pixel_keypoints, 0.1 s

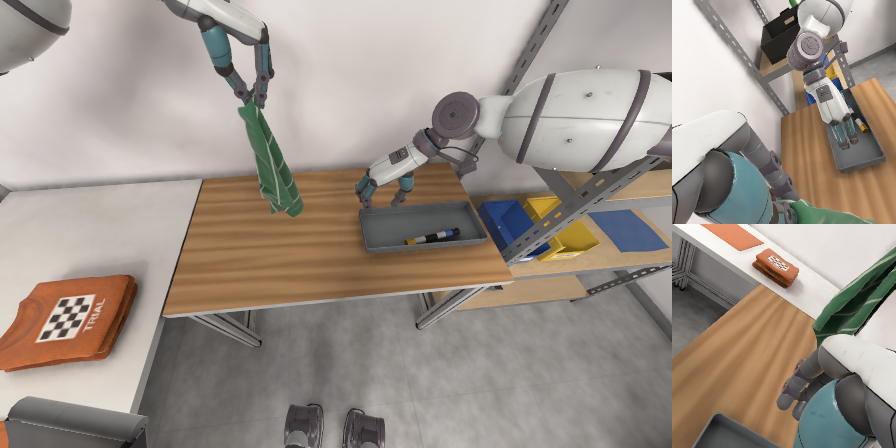R 122 -57 624, -1 57 82, -100 5 -5, 48, tips 21 23 153, 30 92 154, 6 92 154. L -156 -241 445, -1 57 82, -93 30 -22, 0, tips 19 -48 154, 30 -65 155, 6 -57 153. Camera 1434, 0 -57 -82

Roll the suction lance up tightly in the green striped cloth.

R554415500558465501531467500t500500500i500500500m500500500 L395184503412308502422304505t504482493i499513495m500502498
